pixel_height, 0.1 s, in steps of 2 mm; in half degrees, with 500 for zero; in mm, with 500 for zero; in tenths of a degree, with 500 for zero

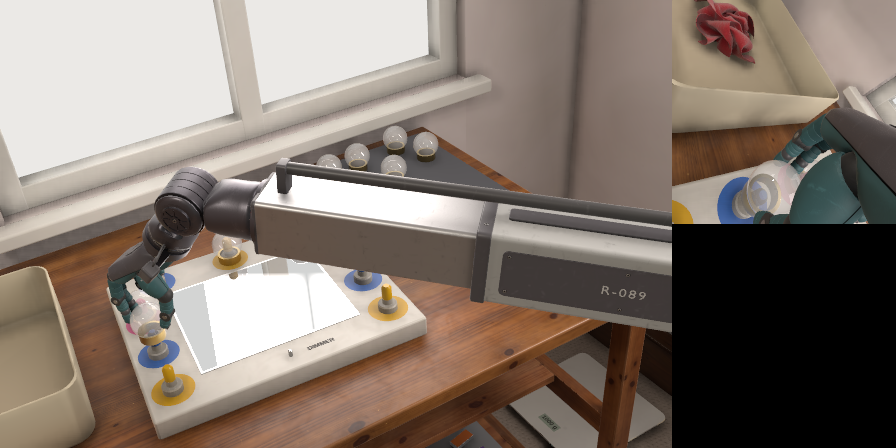R -339 680 858, 1 100 0, -92 0 40, 42, tips 17 17 122, 23 75 123, 5 73 123, -8 29 64, -17 31 57. Base. Camera 1566, -5 54 84, 100 10 0

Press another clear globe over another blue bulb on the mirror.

R148324434500500499485t505550475i497471492m500472488r499499498l501500500 B500500500
